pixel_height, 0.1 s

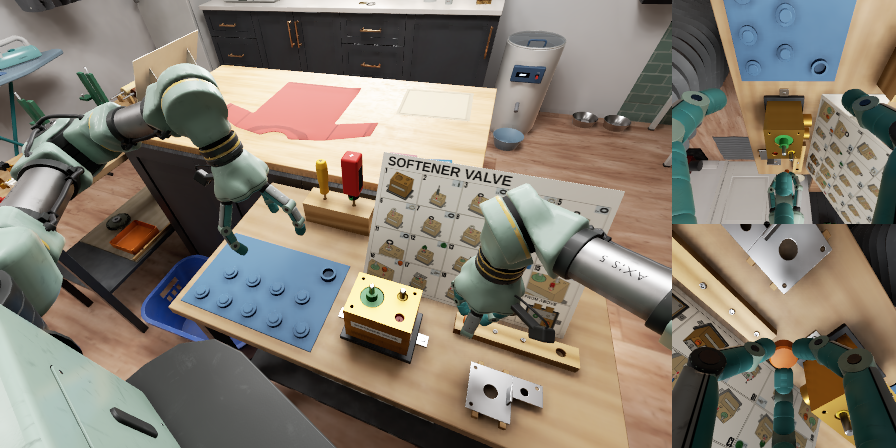R 193 525 261, 0 100 0, -100 0 9, 20, tips 0 -17 146, 14 9 146, -17 9 146. L -151 413 398, 26 96 -11, -11 14 98, 109, tips 0 63 147, 54 -31 147, -54 -31 147. Base. Camera 651, -6 72 69, 100 8 0

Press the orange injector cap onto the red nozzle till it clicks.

R435308148500508501485t500517491i480488487m522488487 L270226238500500500501t500501500i500500500m500500500 B500500500
